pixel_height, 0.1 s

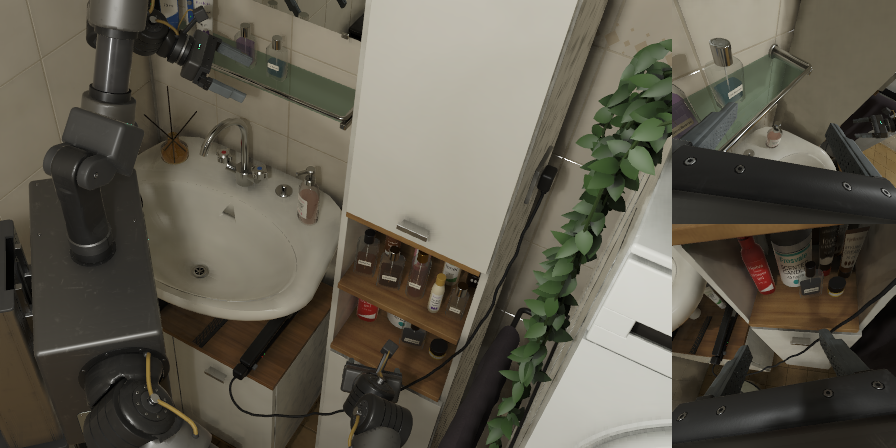R 177 1369 873, 14 66 74, 98 2 -20, 84. L -120 992 1318, 90 44 -3, -4 1 -100, 110. Camera 1518, 5 73 68, 100 -7 0

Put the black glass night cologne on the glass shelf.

R382363112505507497500 L241077525
